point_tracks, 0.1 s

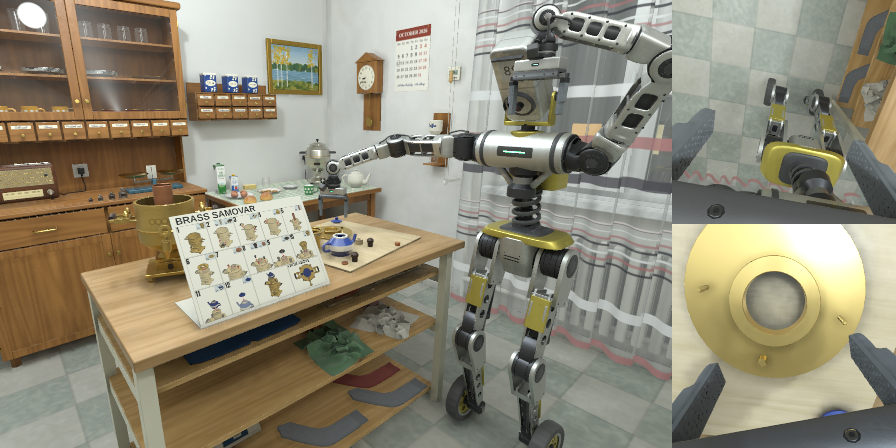R -11 -45 1767, 1 96 27, -94 -8 32, 104. L 508 -292 1015, 1 96 27, -61 -21 76, 110. Base. Camera 524, -1 -96 -27
0: (332.2, 186.2, 1.735)
1: (345.7, 213.9, 1.747)
2: (319.5, 211.9, 1.787)
10: (539.7, 58.5, 0.983)
11: (509.5, 109.2, 1.065)
12: (560.2, 108.6, 0.966)
base: (0.000, 0.000, 0.000)

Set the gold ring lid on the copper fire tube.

0: (330.6, 191.2, 1.719)
1: (344.3, 219.1, 1.731)
2: (317.9, 216.9, 1.771)
10: (539.6, 58.5, 0.983)
11: (509.5, 109.3, 1.065)
12: (560.2, 108.6, 0.966)
